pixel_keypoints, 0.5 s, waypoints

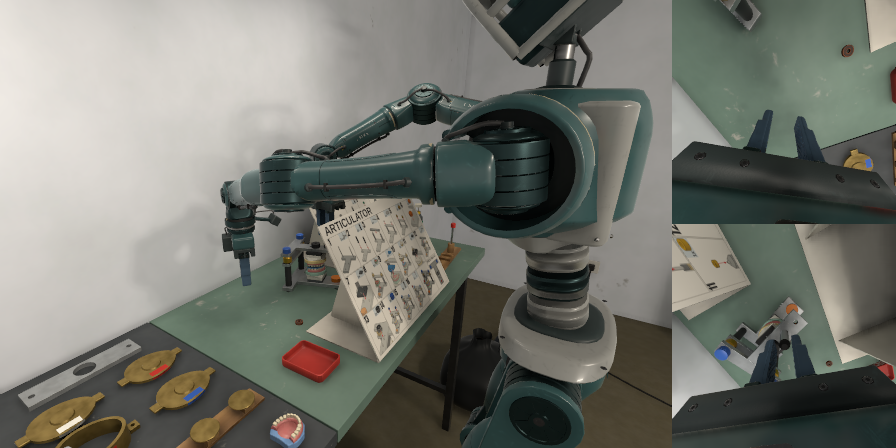R -28 22 1026, 3 94 33, 67 23 -71, 22. L -220 129 909, 1 95 31, 31 30 -91, 32. Base. Camera 510, -1 -95 -32

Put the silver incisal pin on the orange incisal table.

R505407546500467547513471543 L405507500411584499409571499 B501500500
